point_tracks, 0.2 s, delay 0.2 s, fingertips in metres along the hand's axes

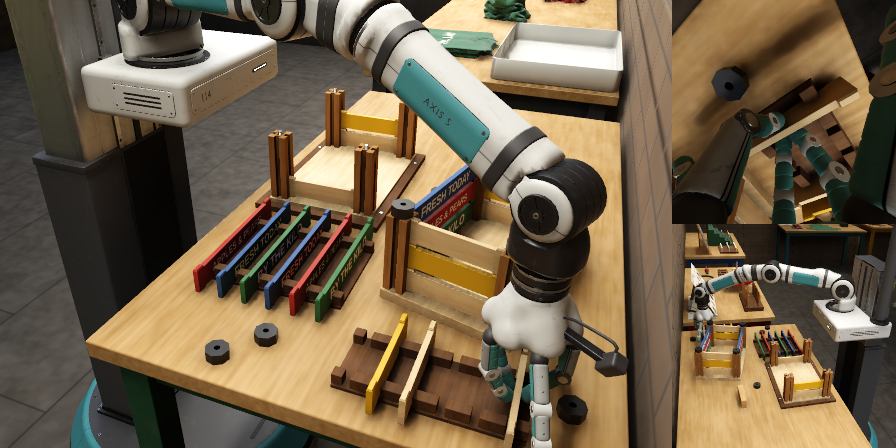R 214 194 696, 0 86 51, -93 -19 32, 7, tips 0 -13 147, 112 -36 130, 7 9 148, -7 9 148, -108 -35 133. Base. Camera 558, 0 -86 -51
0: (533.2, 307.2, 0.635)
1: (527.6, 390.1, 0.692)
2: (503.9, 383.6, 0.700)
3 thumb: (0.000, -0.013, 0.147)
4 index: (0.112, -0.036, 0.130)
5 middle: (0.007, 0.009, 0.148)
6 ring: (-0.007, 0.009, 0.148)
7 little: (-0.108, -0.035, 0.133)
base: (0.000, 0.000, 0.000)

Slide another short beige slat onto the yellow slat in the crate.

0: (542.4, 268.1, 0.608)
1: (534.8, 357.5, 0.665)
2: (511.9, 351.7, 0.673)
3 thumb: (0.000, 0.011, 0.132)
4 index: (0.104, -0.034, 0.136)
5 middle: (-0.006, -0.009, 0.133)
6 ring: (0.006, -0.008, 0.133)
7 little: (-0.103, -0.033, 0.137)
